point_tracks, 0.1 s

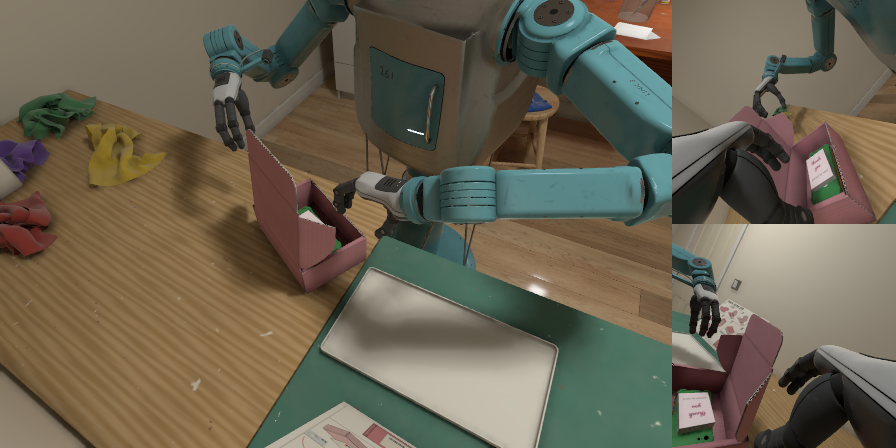R -187 -173 792, 29 91 31, -17 36 -91, 59, tips 15 10 125, 21 84 125, 4 84 125. L 47 -10 669, -25 51 82, 75 63 -17, 60, tips 15 -10 124, 21 -84 126, 4 -84 125. Base. Camera 664, -6 -66 -75
0: (221.4, 78.4, 0.755)
1: (251.1, 135.2, 0.828)
2: (235.9, 141.6, 0.755)
3: (0.015, 0.010, 0.125)
4: (0.021, 0.084, 0.125)
5: (0.004, 0.084, 0.125)
10: (386.9, 174.5, 0.570)
11: (380.0, 231.7, 0.663)
12: (344.7, 202.7, 0.676)
13: (0.015, -0.010, 0.124)
14: (0.021, -0.084, 0.126)
15: (0.004, -0.084, 0.125)
base: (0.000, 0.000, 0.000)

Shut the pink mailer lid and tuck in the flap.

0: (218.3, 84.5, 0.768)
1: (250.0, 140.7, 0.830)
2: (229.0, 146.1, 0.759)
3: (0.015, 0.009, 0.125)
5: (0.003, 0.085, 0.125)
10: (397.1, 186.0, 0.545)
11: (387.8, 236.9, 0.647)
12: (348.8, 209.4, 0.650)
13: (0.015, -0.010, 0.125)
15: (0.004, -0.085, 0.125)
